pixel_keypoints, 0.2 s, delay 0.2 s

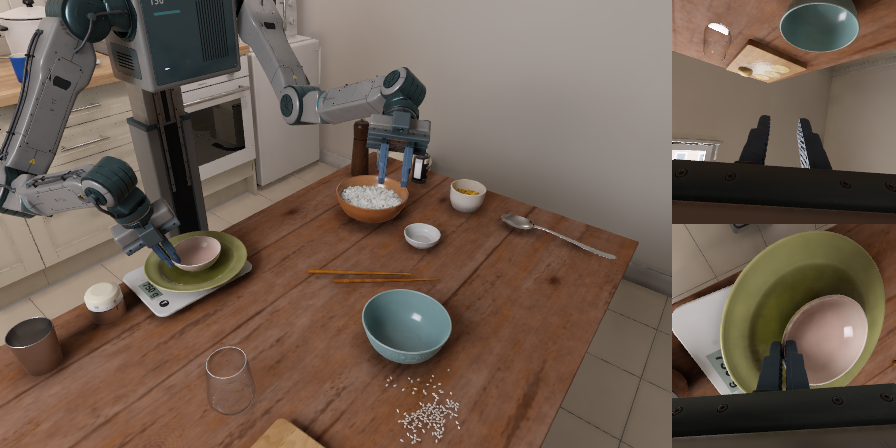R -334 71 930, 28 69 66, 81 -55 23, 4. L 101 -82 800, -15 87 -47, 99 15 -5, 29. Camera 631, 2 -84 -55

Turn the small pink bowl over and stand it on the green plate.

R303489500327559498346543503 L562351500
